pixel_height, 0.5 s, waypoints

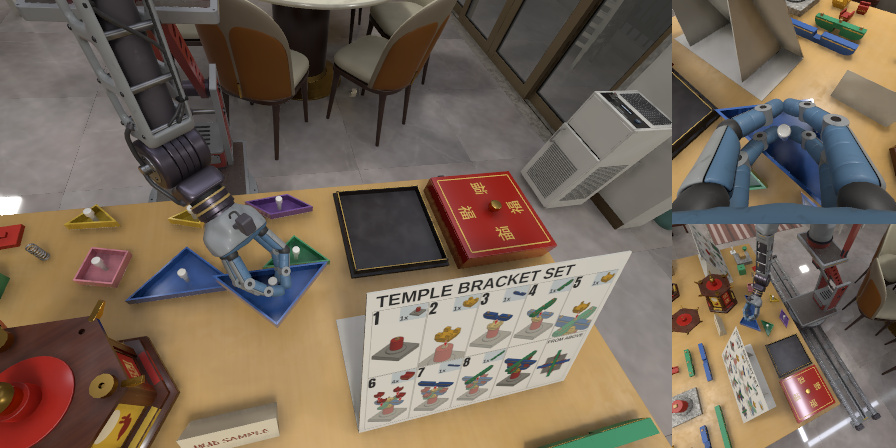R -45 496 196, 60 63 -50, -64 0 -77, 0, tips 18 -7 146, 18 6 146, -18 11 147, -18 -11 147. Base. Camera 623, 10 83 54, 99 -11 0

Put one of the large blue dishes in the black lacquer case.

R352212130t500503499i500497499m500491497r500509497
